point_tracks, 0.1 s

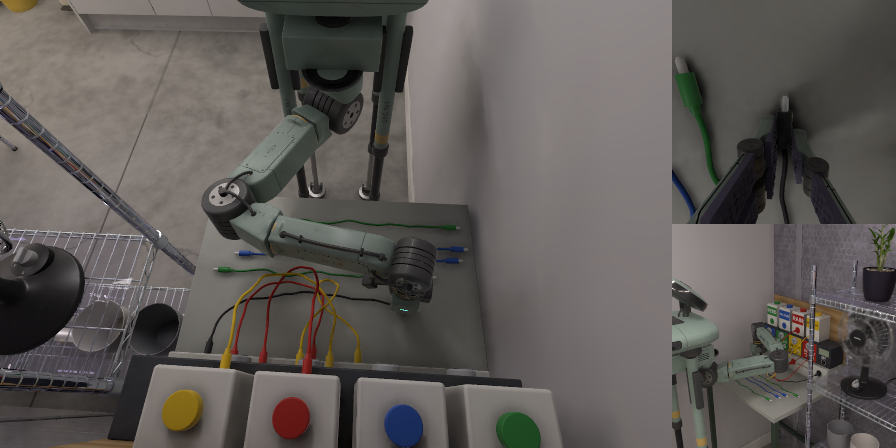R 146 179 784, 9 46 88, -21 87 -44, 12. Base. Camera 802, -2 -45 -89
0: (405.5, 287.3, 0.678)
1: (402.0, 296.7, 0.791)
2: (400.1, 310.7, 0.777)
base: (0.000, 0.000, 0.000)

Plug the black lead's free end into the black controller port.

0: (406.7, 283.6, 0.654)
1: (402.6, 296.5, 0.765)
2: (401.3, 305.6, 0.756)
